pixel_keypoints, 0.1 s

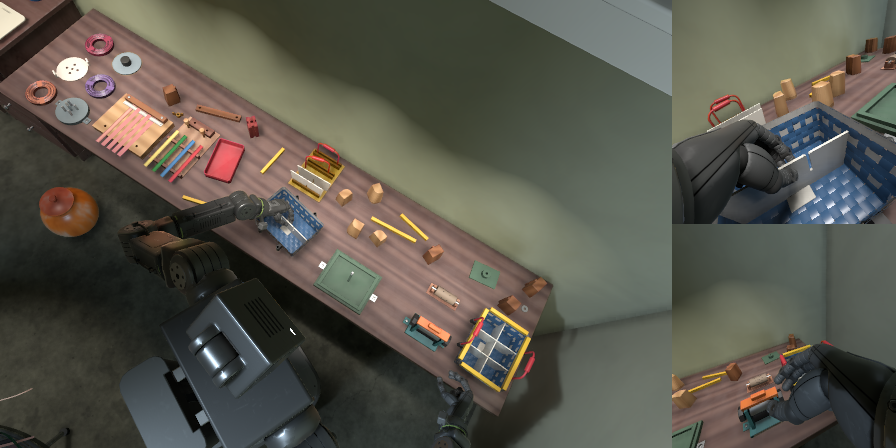R 284 396 1067, -31 -45 84, 94 -26 21, 19, tips 13 23 105, 20 55 106, 5 55 106, -8 34 56, -18 33 50. L -162 -7 1393, 23 58 78, -74 63 -25, 2, tips 14 -31 104, 20 -46 105, 6 -45 105, -9 -36 47, -18 -35 43. Base. Camera 1370, 10 -36 -93

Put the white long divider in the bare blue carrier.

R640741525608695528619690526t500503500i500498500m500498500r500500500l501500501 L439459491448497491455488492t500506500i500494500m500493500r500500501l501501501 B500500500
